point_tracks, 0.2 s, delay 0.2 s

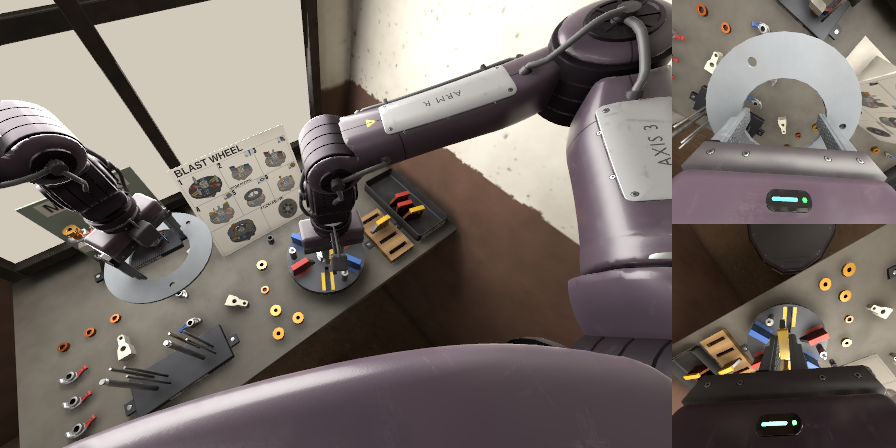R -8 69 575, 0 57 82, -97 20 -13, 13. L -357 59 549, 0 56 83, 41 -75 51, 96. Base. Camera 1478, 0 -56 -83
0: (330.2, 223.6, 0.476)
1: (338.8, 253.9, 0.577)
2: (323.4, 257.2, 0.572)
10: (119.8, 217.8, 0.450)
11: (178.9, 230.0, 0.579)
12: (135.9, 276.7, 0.520)
base: (0.000, 0.000, 0.000)

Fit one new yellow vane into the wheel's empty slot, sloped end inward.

0: (325.2, 243.5, 0.517)
1: (331.0, 269.4, 0.617)
2: (322.2, 270.2, 0.616)
10: (119.4, 216.6, 0.448)
11: (181.0, 226.8, 0.581)
12: (132.8, 279.0, 0.514)
